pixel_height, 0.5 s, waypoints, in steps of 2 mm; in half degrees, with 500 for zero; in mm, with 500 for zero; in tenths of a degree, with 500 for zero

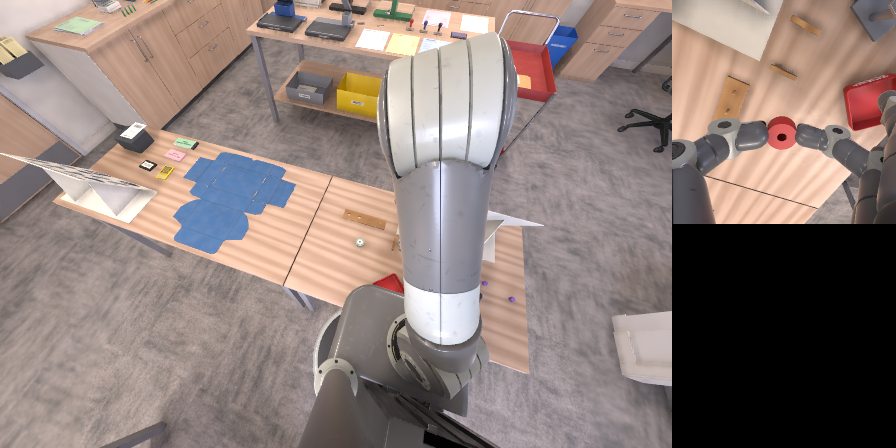R 247 709 398, -1 100 -2, 6 -2 -100, 22, tips 0 -26 157, 30 97 176, 0 20 160, -30 106 172. Base. Camera 1721, 0 88 48, 100 0 0

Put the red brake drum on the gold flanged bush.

R445261489499565499484t500504498i500499500m500492496r500503498 B500500500
